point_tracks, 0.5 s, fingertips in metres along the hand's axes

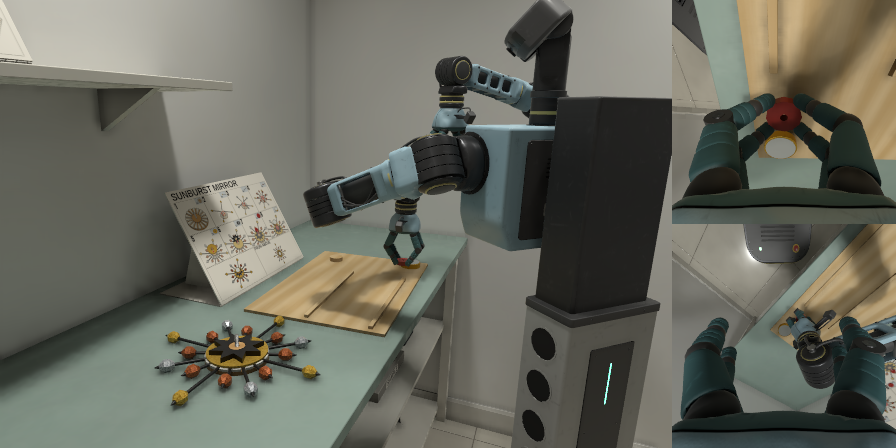R 283 -156 1193, -1 97 24, -93 8 -35, 112, tips 19 -66 131, 19 66 131, -19 66 131, -19 -66 131. L 189 98 1321, -1 97 24, -94 -9 33, 18, tips 19 17 130, 19 -17 130, -19 -19 131, -19 19 131. Base. Camera 464, 1 -97 -24
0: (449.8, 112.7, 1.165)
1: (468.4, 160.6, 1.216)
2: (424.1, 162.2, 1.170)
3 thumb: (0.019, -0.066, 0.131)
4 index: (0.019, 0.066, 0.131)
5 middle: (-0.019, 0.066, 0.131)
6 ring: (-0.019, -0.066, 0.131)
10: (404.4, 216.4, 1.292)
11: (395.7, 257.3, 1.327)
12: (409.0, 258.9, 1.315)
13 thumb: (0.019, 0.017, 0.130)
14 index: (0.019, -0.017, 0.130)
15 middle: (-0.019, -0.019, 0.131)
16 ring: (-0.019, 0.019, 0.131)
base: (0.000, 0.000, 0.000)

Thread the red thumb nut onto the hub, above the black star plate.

0: (449.7, 112.7, 1.164)
1: (468.3, 160.6, 1.216)
2: (423.9, 162.2, 1.170)
10: (371.3, 212.4, 1.194)
11: (365.8, 257.8, 1.220)
12: (373.9, 257.3, 1.225)
13 thumb: (0.019, 0.012, 0.129)
14 index: (0.019, -0.008, 0.127)
15 middle: (-0.019, -0.007, 0.127)
16 ring: (-0.019, 0.006, 0.127)
